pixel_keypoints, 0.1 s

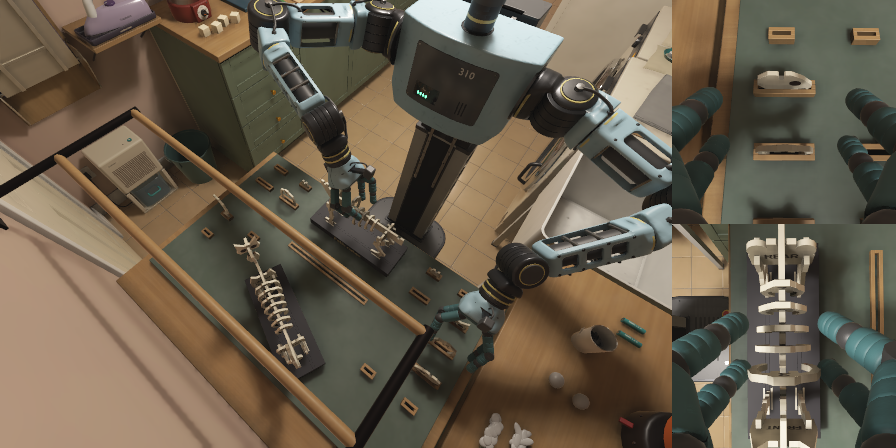R 57 -44 733, 38 70 60, -63 67 -39, 43, tips 19 -30 131, 19 30 131, -19 32 131, -19 -32 131. L 246 259 637, -45 82 34, -78 -55 30, 78, tips 19 47 131, 19 -47 131, -19 -47 131, -19 47 131. Base. Camera 1661, 1 -49 -87

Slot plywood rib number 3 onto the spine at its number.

R504415513531460513513488510t500500500i500500500m500484497r500516497 L649618500593657501636706498t500500500i500500500m500501500r500500500 B500500500
